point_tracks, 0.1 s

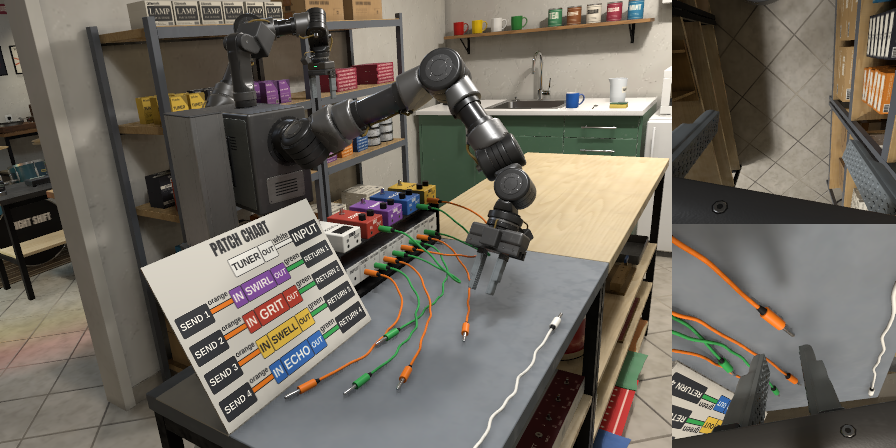R 294 125 1082, -34 94 -6, 74 23 -64, 28. L -46 -485 2024, 8 95 31, -60 -20 77, 110. Base. Camera 576, -9 -95 -31
0: (500.4, 228.9, 1.089)
1: (470.6, 281.5, 1.097)
2: (492.3, 288.6, 1.067)
10: (319.7, 60.8, 1.987)
11: (312.8, 93.8, 2.074)
12: (333.0, 94.3, 1.974)
base: (0.000, 0.000, 0.000)

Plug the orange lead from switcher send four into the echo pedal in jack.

0: (475.4, 240.5, 1.113)
1: (457.9, 297.1, 1.111)
2: (481.5, 300.1, 1.091)
10: (319.5, 60.6, 1.985)
11: (312.6, 93.6, 2.073)
12: (332.9, 94.2, 1.973)
